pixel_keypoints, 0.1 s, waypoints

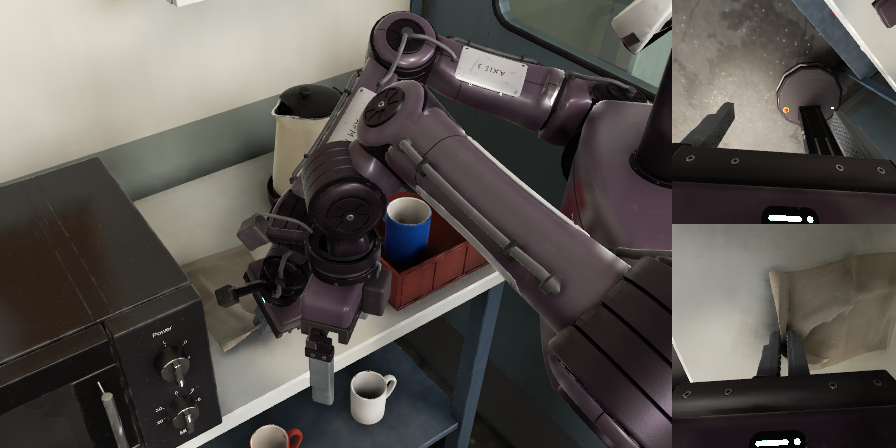R -116 159 1118, -28 54 79, -50 -79 36, 7. L 6 130 741, 0 77 64, 32 -61 73, 110. Camera 866, 1 -77 -64

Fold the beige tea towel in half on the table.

R442595500432665497421630503 L506557501523618501485754501
